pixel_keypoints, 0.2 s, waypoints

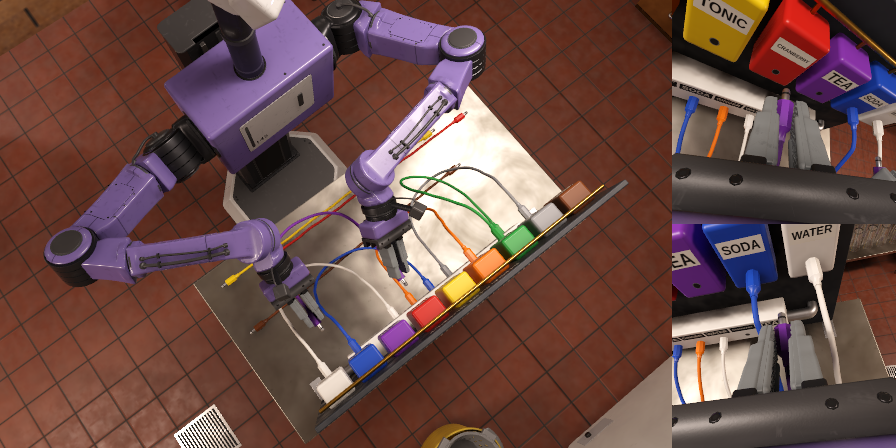R -48 189 1038, 50 76 42, -80 59 -13, 15. L 127 92 1039, 30 89 33, -73 44 -52, 15. Base. Camera 1345, -1 -21 -98

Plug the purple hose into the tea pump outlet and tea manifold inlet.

R443582513478638511471648513 L544489501557571503563564496 B500500500
